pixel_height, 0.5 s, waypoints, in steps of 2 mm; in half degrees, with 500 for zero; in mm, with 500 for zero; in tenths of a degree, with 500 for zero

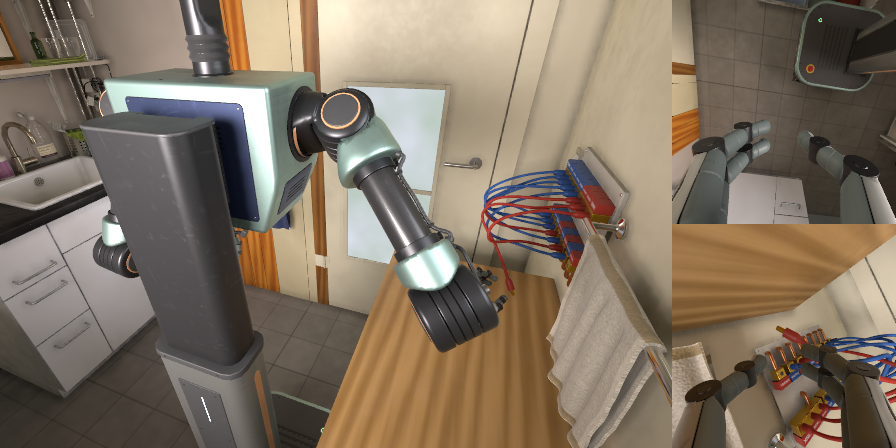R 413 611 684, 86 31 41, -30 -34 89, 36, tips 0 -27 146, 12 26 147, -12 26 147. L -374 686 935, 0 100 0, -26 0 -97, 29, tips 0 24 146, 12 -23 147, -12 -23 146. Base. Camera 1523, -1 51 86, 100 2 0

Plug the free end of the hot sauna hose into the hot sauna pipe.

R493286456561527529501t500500500i500501500m500500500 L229259418500500500499t500500500i500500500m500500500 B500500500
